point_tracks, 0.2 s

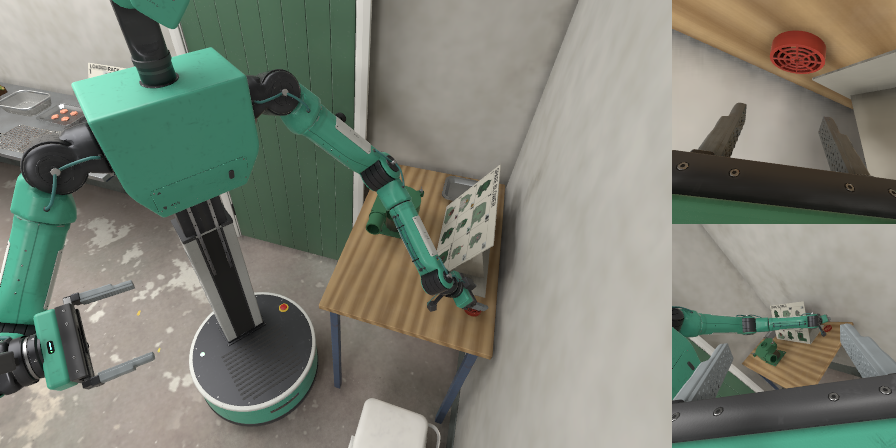R -316 154 607, 87 -28 41, 42 86 -29, 110. L 460 236 1248, 78 32 54, -19 -70 69, 75. Base. Camera 1151, -2 -70 -72
0: (44.9, 352.5, 0.558)
1: (123.9, 283.3, 0.625)
2: (145.7, 360.4, 0.588)
10: (454.0, 287.0, 1.183)
11: (470.4, 283.9, 1.280)
12: (483.4, 308.0, 1.215)
base: (0.000, 0.000, 0.000)

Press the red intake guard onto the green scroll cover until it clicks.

0: (45.0, 352.8, 0.557)
1: (124.0, 283.4, 0.625)
2: (145.8, 360.6, 0.588)
10: (453.3, 288.8, 1.192)
11: (469.5, 285.5, 1.289)
12: (482.4, 309.6, 1.224)
